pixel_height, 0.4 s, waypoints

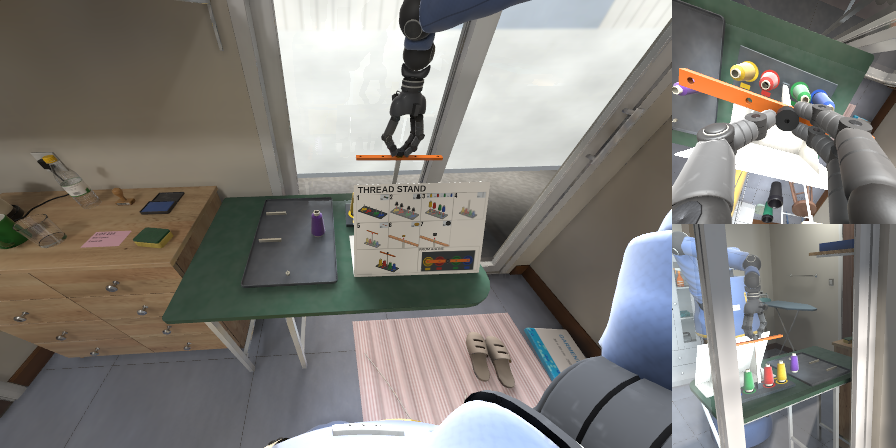R 216 333 734, 0 100 0, 96 0 29, 19, tips 0 -20 176, 15 22 178, -15 21 178. Base. Camera 637, 0 68 73, 100 0 0

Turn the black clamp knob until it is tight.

R399148305500557500484t500517493i500485495m500484494 B500500500
